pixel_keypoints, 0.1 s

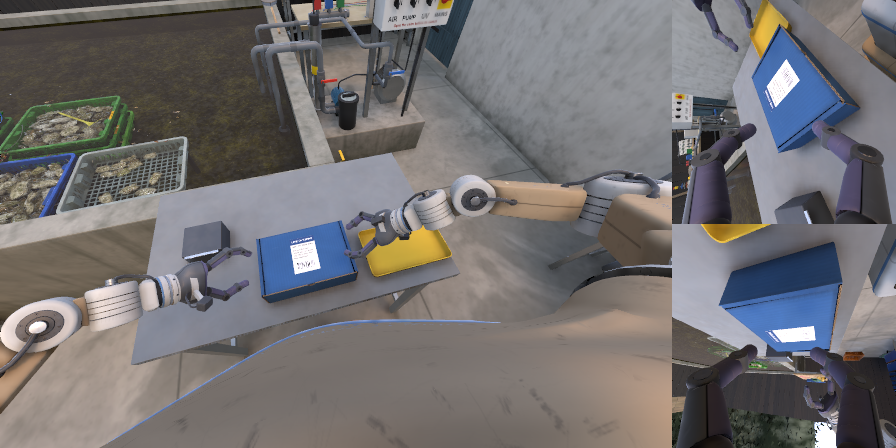R 37 41 622, -71 30 64, -8 87 -49, 62, tips 0 -39 146, 0 39 147. L -229 113 568, 62 -10 78, -18 95 27, 66, tips 0 42 146, 0 -41 147. Base. Camera 720, 0 -52 -85

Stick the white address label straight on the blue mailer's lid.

R565499482525495489524540481t500500500i500501500 L355588500407590501410541498t500500500i500500500 B500500500
